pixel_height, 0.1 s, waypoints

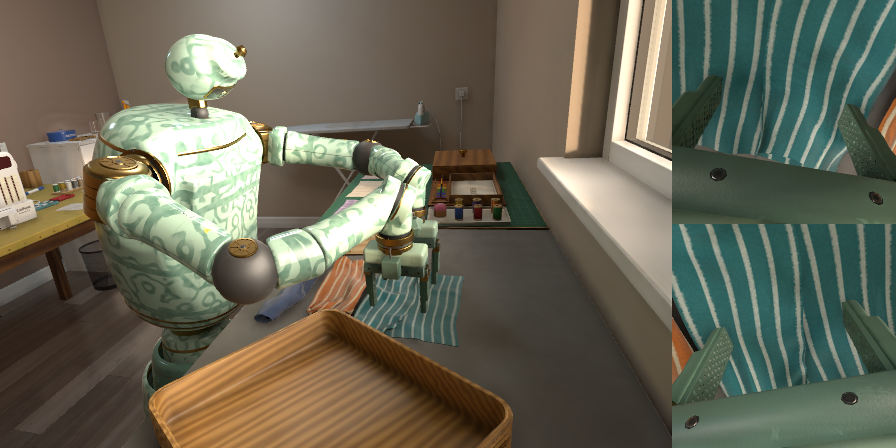R 86 425 744, 2 100 8, 93 1 -37, 89. L 126 425 853, -3 100 -6, -95 -1 33, 94. Base. Camera 454, -3 33 95, 100 8 0

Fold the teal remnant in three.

R402296044500500500489 L414268044501502500488 B500500500
